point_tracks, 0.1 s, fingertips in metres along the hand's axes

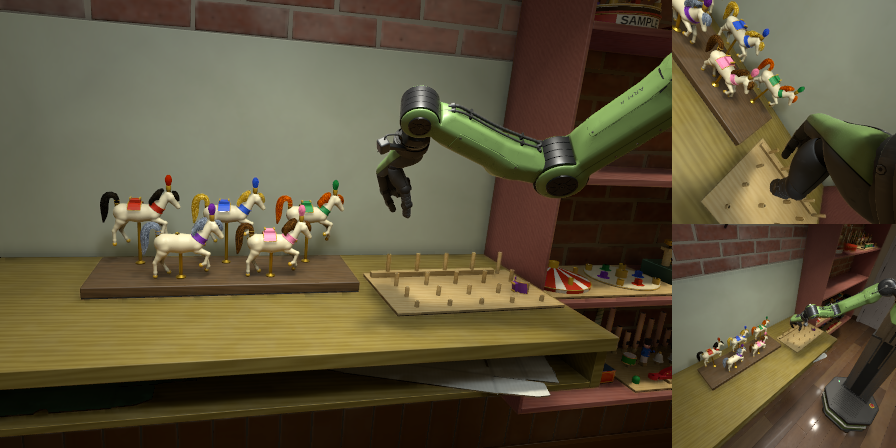R 127 -31 964, 21 91 34, -43 -23 88, 21, tips 15 22 125, 15 72 126, 6 44 74, -10 40 66. Base. Camera 412, 7 -97 -25
0: (387.2, 150.0, 0.923)
1: (403.3, 209.5, 0.946)
2: (392.3, 205.5, 0.982)
3 thumb: (0.015, 0.022, 0.125)
4 index: (0.015, 0.072, 0.126)
5 middle: (0.006, 0.044, 0.074)
6 ring: (-0.010, 0.040, 0.066)
base: (0.000, 0.000, 0.000)

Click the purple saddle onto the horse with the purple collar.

0: (403.1, 165.5, 0.941)
1: (424.1, 220.4, 0.971)
2: (412.8, 215.8, 1.006)
5 middle: (0.006, 0.044, 0.075)
